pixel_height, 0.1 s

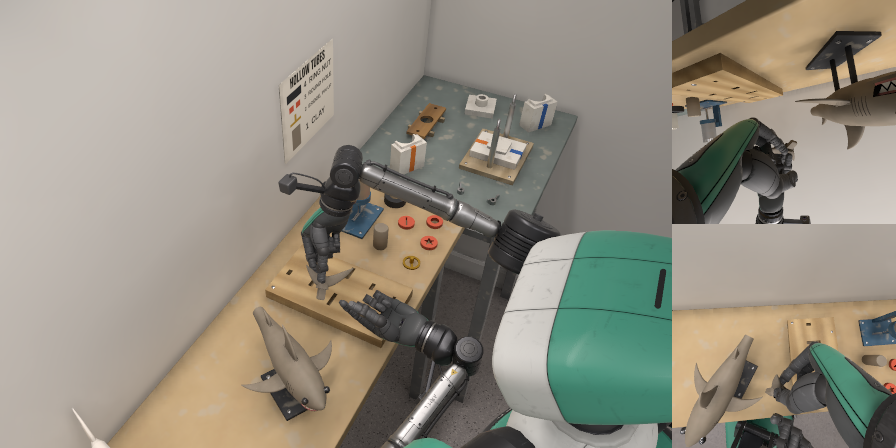R -37 863 762, 4 76 -65, -44 60 67, 0, tips 15 37 125, 16 54 126, 7 45 63, -10 42 56, -22 42 51. L 22 880 703, -82 -55 17, 33 -69 -64, 16, tips 15 -25 124, 15 -68 126, 6 -44 75, -10 -40 66, -21 -39 59. Base. Camera 1056, 0 69 72, 100 1 0

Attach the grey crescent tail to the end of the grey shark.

R319274195498500499500t502514495i502486495m500500500r500500500l500500500 L352305145491506510501t500500500i500500500m500500499r500500500l500500500 B500500500
